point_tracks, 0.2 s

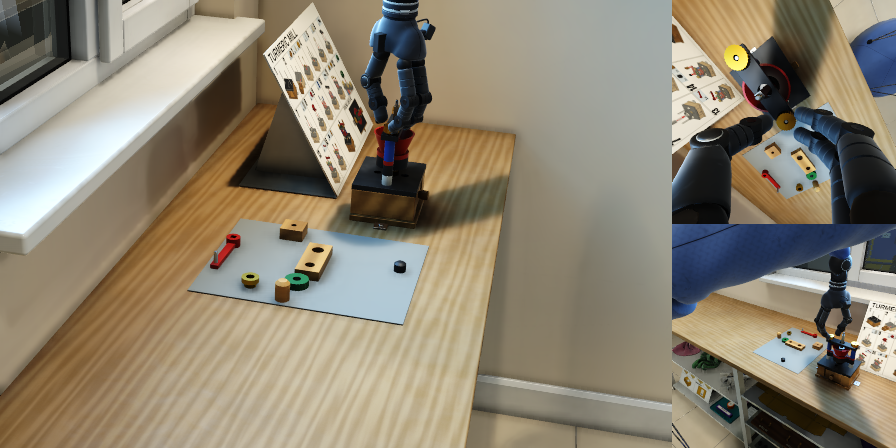R 97 -188 1877, -6 91 42, 63 36 -69, 27, tips 0 -26 176, 15 23 177, -15 24 178. Base. Camera 814, 6 -90 -42
0: (396.0, 48.2, 1.826)
1: (381.5, 111.4, 1.893)
2: (399.6, 119.3, 1.860)
3: (0.000, -0.026, 0.176)
4: (0.015, 0.023, 0.177)
5: (-0.015, 0.024, 0.178)
base: (0.000, 0.000, 0.000)

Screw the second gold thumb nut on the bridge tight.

0: (396.2, 48.5, 1.827)
1: (381.2, 111.5, 1.894)
2: (400.3, 119.8, 1.860)
3: (0.000, -0.026, 0.177)
4: (0.015, 0.026, 0.178)
5: (-0.015, 0.025, 0.178)
